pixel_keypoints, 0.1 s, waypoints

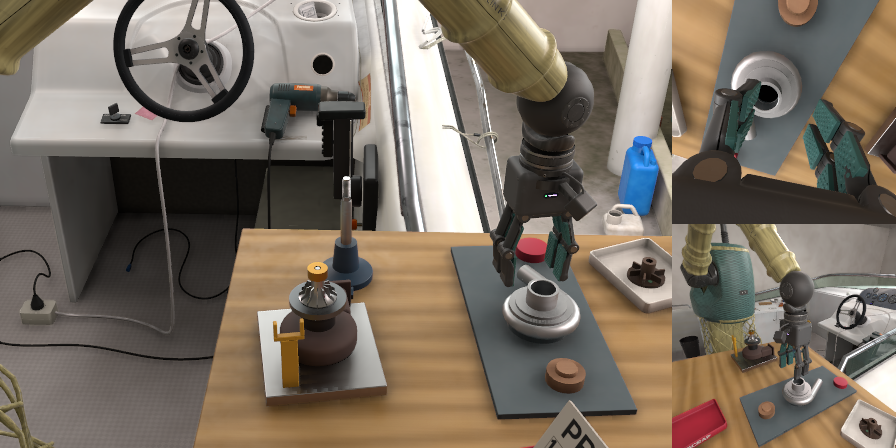R 252 50 1151, 0 85 53, -98 9 -15, 59. Base. Camera 1597, 0 -84 -54

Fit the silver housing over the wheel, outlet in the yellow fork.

R719446511735560511679571510 B500500500
